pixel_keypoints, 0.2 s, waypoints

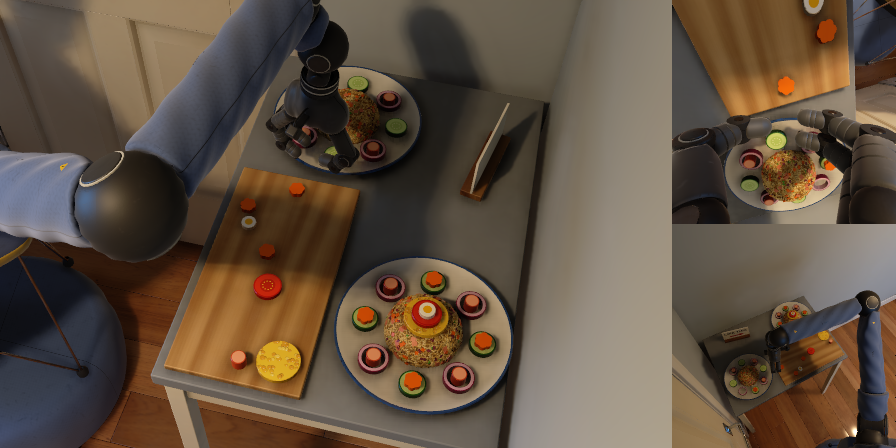R -41 -117 1468, -8 54 84, -84 -50 24, 29, tips 0 -26 159, 15 25 160, -15 25 161. Base. Camera 1181, 2 -60 -80

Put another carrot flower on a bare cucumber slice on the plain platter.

R467366500475442500448421500t500500500i500501500m500500500 B500500500
